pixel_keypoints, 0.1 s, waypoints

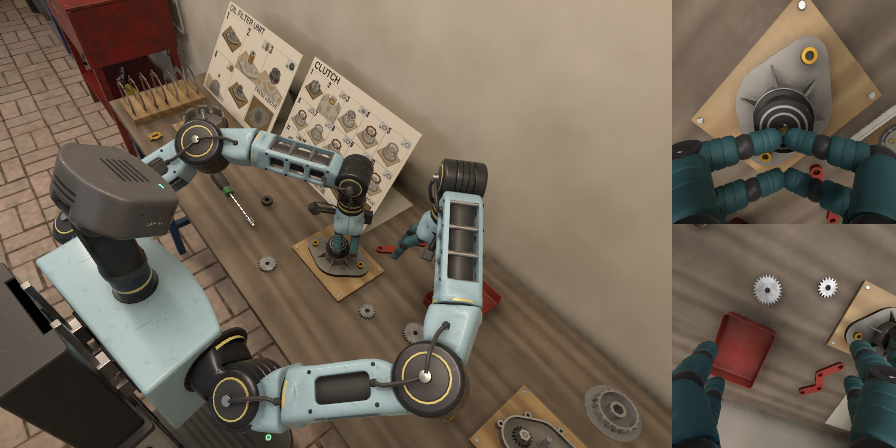R 187 74 827, -5 64 76, -88 -39 27, 112, tips 19 -66 131, 19 66 131, -19 66 131, -19 -66 131. L 24 50 984, -6 65 76, 13 -75 65, 1, tips 19 8 108, 19 -9 108, -19 -6 108, -19 7 108. Base. Camera 850, 5 -64 -76

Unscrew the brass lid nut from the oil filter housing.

R607496499624575499562534499t500500500i500500500m500500500r500500500 L513479503510527500509533505t500498499i500504498m500502498r500498499 B500500500
